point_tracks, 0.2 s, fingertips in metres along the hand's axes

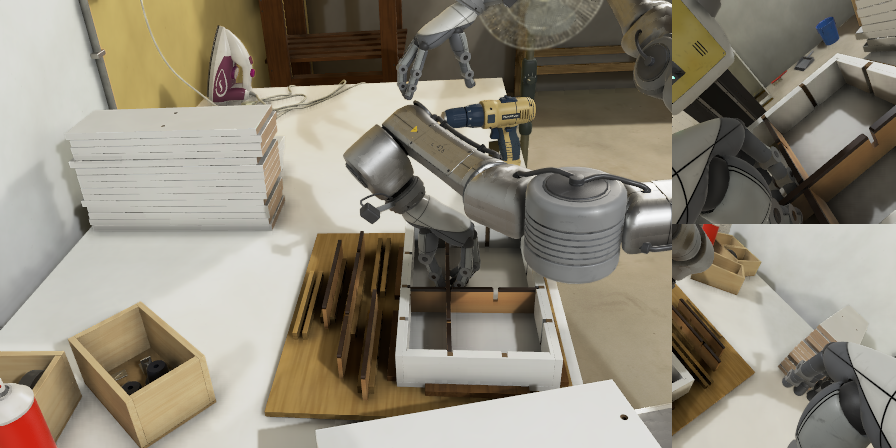R 193 -255 1204, 9 86 50, -99 15 -8, 104, tips 9 -10 133, 25 112 135, 7 113 135, -11 113 131. L 178 92 1029, 9 86 50, -97 -4 24, 5, tips 17 -40 135, 26 -62 135, 6 -60 135, -11 -59 131. Base. Camera 676, -9 -86 -51
0: (438.1, 20.3, 1.143)
1: (470.8, 81.5, 1.209)
2: (406.2, 90.3, 1.199)
3 thumb: (0.009, -0.010, 0.133)
4 index: (0.025, 0.112, 0.135)
5 middle: (0.007, 0.113, 0.135)
6 ring: (-0.011, 0.113, 0.131)
10: (446.4, 215.3, 0.969)
11: (439.0, 280.2, 1.032)
12: (454.6, 281.1, 1.026)
13 thumb: (0.017, -0.040, 0.135)
14 index: (0.026, -0.062, 0.135)
15 middle: (0.006, -0.060, 0.135)
16 ring: (-0.011, -0.059, 0.131)
base: (0.000, 0.000, 0.000)

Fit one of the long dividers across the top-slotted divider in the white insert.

0: (438.2, 20.7, 1.143)
1: (470.9, 81.9, 1.209)
2: (406.3, 90.7, 1.199)
10: (446.8, 209.0, 0.963)
11: (438.4, 274.6, 1.027)
12: (456.1, 275.5, 1.020)
13 thumb: (0.017, -0.038, 0.135)
14 index: (0.026, -0.064, 0.135)
15 middle: (0.006, -0.063, 0.135)
16 ring: (-0.011, -0.062, 0.131)
